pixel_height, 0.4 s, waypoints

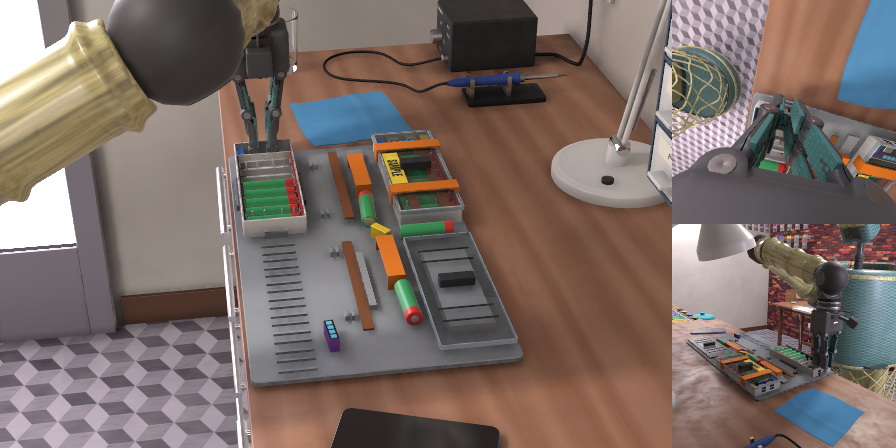R -114 661 1369, 0 100 1, 99 0 13, 12. Camera 713, -1 51 86, 100 2 0

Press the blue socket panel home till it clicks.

R261138036505501500501
